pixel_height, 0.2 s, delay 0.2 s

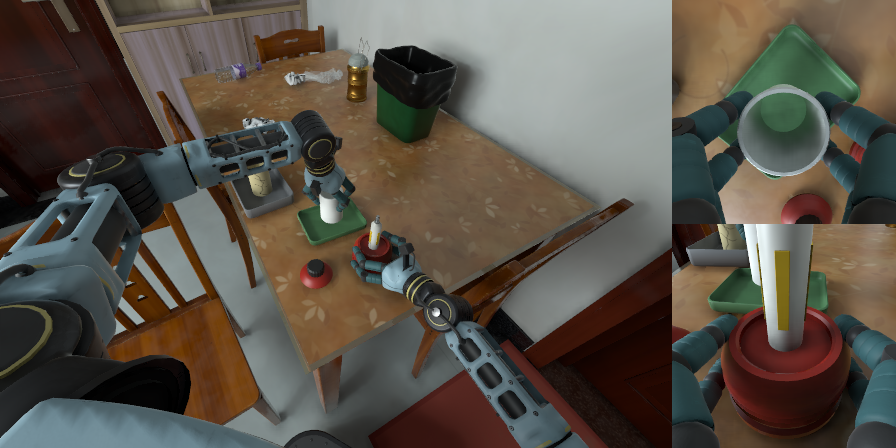R 84 542 407, -53 24 82, 84 0 54, 67, tips 19 -40 131, 19 43 131, -19 51 131, -19 -49 131. L -12 486 522, 14 95 29, 91 0 -41, 42, tips 19 29 131, 19 -30 131, -19 -30 131, -19 29 131. Base. Head 26 48. Camera 578, 0 74 67, 100 0 0

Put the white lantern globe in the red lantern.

R371249033500500499485t497529494i507452485m512444486r511555484 L341173188496540503485t500492498i500514497m500514497r500487497 B500500500
